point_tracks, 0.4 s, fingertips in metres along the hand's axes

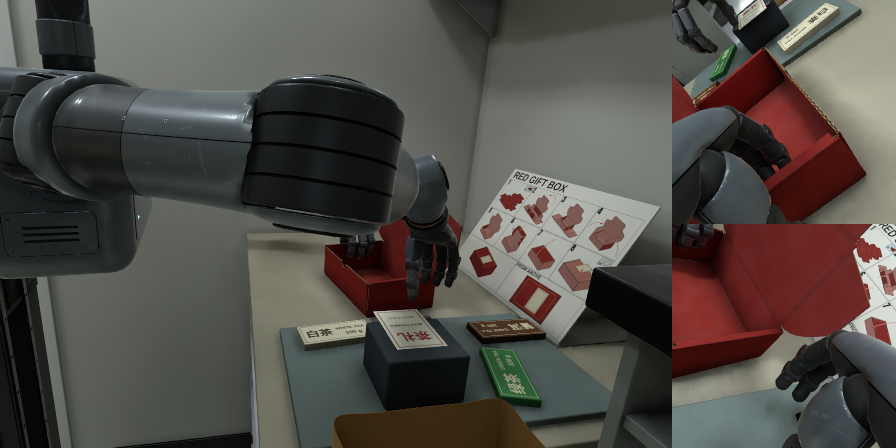R 151 104 754, -5 96 28, 56 -21 81, 63, tips 17 7 123, 27 86 125, 6 86 124, -16 87 121. L 33 64 1082, -7 96 27, -36 -28 89, 43, tips 17 -17 124, 26 -76 124, 6 -77 124, -15 -77 120. Base. Camera 1275, 5 -96 -27
0: (429.3, 216.4, 0.720)
1: (411.9, 290.4, 0.721)
2: (430.6, 275.3, 0.787)
3 thumb: (0.017, 0.007, 0.123)
4 index: (0.027, 0.086, 0.125)
5 middle: (0.006, 0.086, 0.124)
6 ring: (-0.016, 0.087, 0.121)
10: (351.8, 202.2, 1.049)
11: (343.5, 244.7, 1.110)
12: (353.1, 253.0, 1.054)
13 thumb: (0.017, -0.017, 0.124)
14 index: (0.026, -0.076, 0.124)
15 middle: (0.006, -0.077, 0.124)
16 ring: (-0.015, -0.077, 0.120)
base: (0.000, 0.000, 0.000)

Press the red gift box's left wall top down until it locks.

0: (429.3, 216.4, 0.720)
1: (411.9, 290.3, 0.721)
2: (430.6, 275.3, 0.787)
3 thumb: (0.017, 0.006, 0.123)
5 middle: (0.006, 0.086, 0.125)
6 ring: (-0.017, 0.088, 0.121)
10: (350.0, 182.3, 1.047)
11: (341.6, 226.0, 1.107)
12: (351.7, 233.3, 1.052)
14 index: (0.026, -0.076, 0.125)
15 middle: (0.006, -0.076, 0.124)
16 ring: (-0.016, -0.077, 0.120)
